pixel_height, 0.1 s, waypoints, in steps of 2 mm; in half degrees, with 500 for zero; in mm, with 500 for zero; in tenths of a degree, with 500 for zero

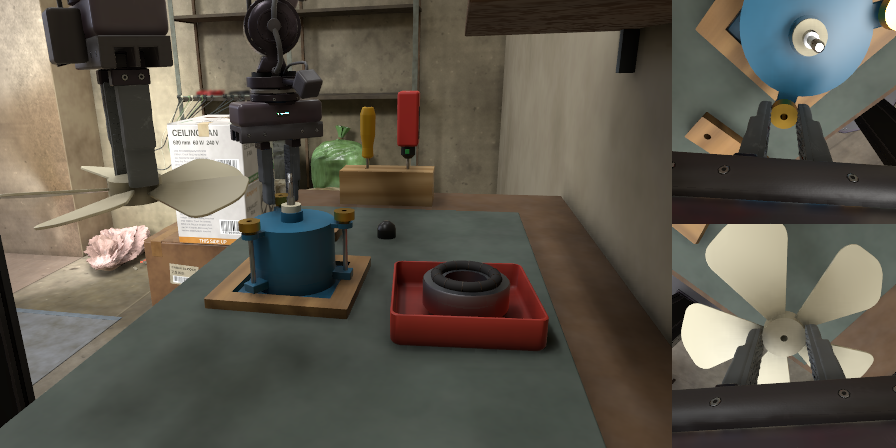R -159 72 414, 0 100 0, 54 0 -84, 38. L -79 164 700, 0 100 0, -89 0 -46, 22. Base. Camera 1131, -1 29 96, 100 3 0

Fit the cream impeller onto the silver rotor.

R133165530500500499490 L279192484500554500478 B500500500
